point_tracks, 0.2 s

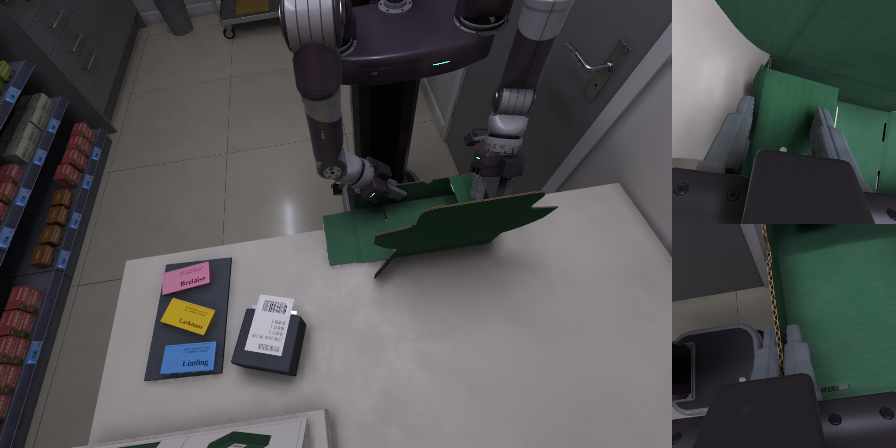R 160 -81 836, 77 25 59, 13 84 -53, 7. L 340 -42 736, -3 91 41, -98 5 -19, 53. Base. Camera 1605, -9 -49 -87
0: (364.0, 175.6, 0.765)
1: (396.5, 187.2, 0.843)
2: (399.0, 195.6, 0.829)
10: (499.3, 150.9, 0.687)
11: (472.0, 205.1, 0.729)
12: (500.8, 203.9, 0.743)
base: (0.000, 0.000, 0.000)

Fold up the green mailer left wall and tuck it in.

0: (363.9, 176.3, 0.765)
1: (396.6, 188.2, 0.842)
2: (398.5, 194.5, 0.831)
10: (486.9, 162.6, 0.710)
11: (465.7, 214.4, 0.764)
12: (496.2, 210.0, 0.768)
